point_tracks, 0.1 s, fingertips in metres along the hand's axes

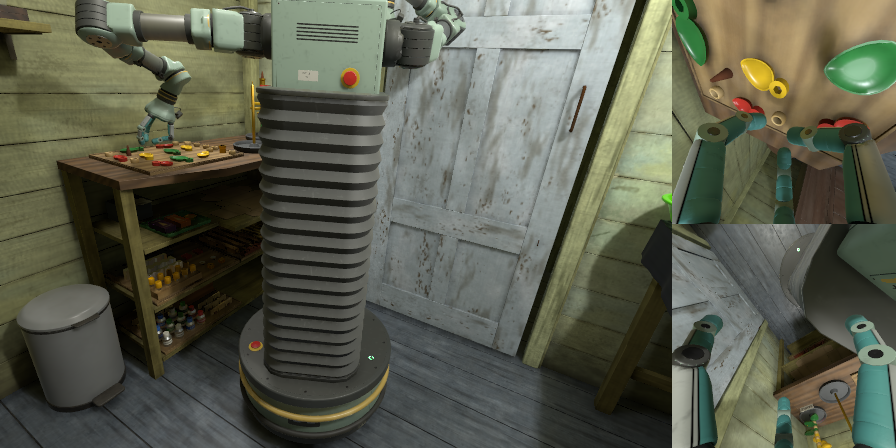R 138 -519 1114, -6 92 39, -100 -8 5, 142, tips 0 -82 147, 71 41 147, -71 41 147. L -636 -281 1179, -48 85 23, 84 37 41, 34, tips 0 12 133, 27 -15 146, -27 -15 146. Base. Camera 1117, 6 -92 -39
0: (382.2, 19.0, 1.068)
1: (403.2, 63.4, 1.110)
2: (352.9, 60.2, 1.118)
3 thumb: (0.000, -0.082, 0.147)
4 index: (0.071, 0.041, 0.147)
5 middle: (-0.071, 0.041, 0.147)
10: (161.3, 108.2, 1.152)
11: (156.7, 144.3, 1.190)
12: (140.0, 137.0, 1.168)
13 thumb: (0.000, 0.012, 0.133)
14 index: (0.027, -0.015, 0.146)
15 middle: (-0.027, -0.015, 0.146)
base: (0.000, 0.000, 0.000)

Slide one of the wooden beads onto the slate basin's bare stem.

0: (382.2, 19.0, 1.068)
1: (403.2, 63.4, 1.111)
2: (352.9, 60.2, 1.118)
10: (148.5, 112.4, 1.133)
11: (143.9, 148.8, 1.171)
12: (126.5, 141.3, 1.149)
13 thumb: (0.000, 0.013, 0.132)
14 index: (0.028, -0.016, 0.146)
15 middle: (-0.028, -0.016, 0.146)
